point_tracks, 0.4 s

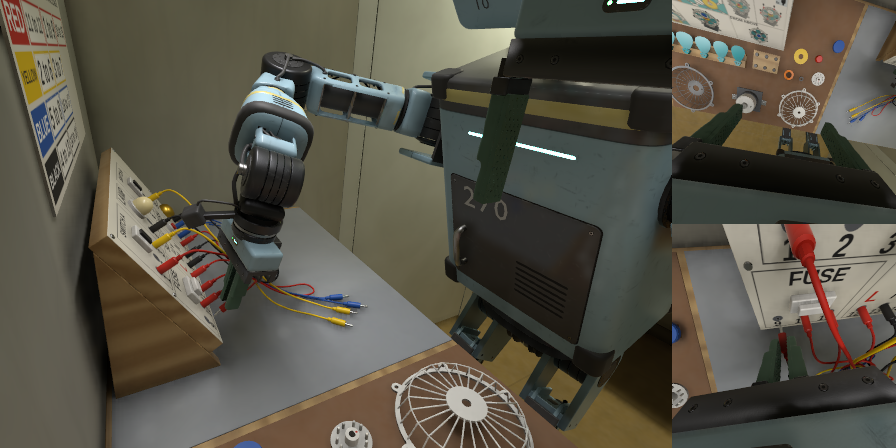R -164 114 552, -38 85 37, -55 -53 65, 11. L 142 -5 211, -7 91 41, -48 -39 78, 110. Base. Camera 441, 7 -91 -41
0: (252.3, 231.8, 0.508)
1: (233.5, 302.9, 0.543)
2: (226.5, 289.9, 0.562)
10: (663.3, -25.7, 0.162)
11: (484.1, 182.5, 0.262)
12: (717.8, 268.7, 0.160)
base: (0.000, 0.000, 0.000)

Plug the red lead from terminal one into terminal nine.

0: (247.5, 237.0, 0.502)
1: (226.0, 305.5, 0.541)
2: (221.7, 296.4, 0.554)
10: (663.0, -25.5, 0.162)
11: (483.9, 182.7, 0.262)
12: (717.6, 269.1, 0.160)
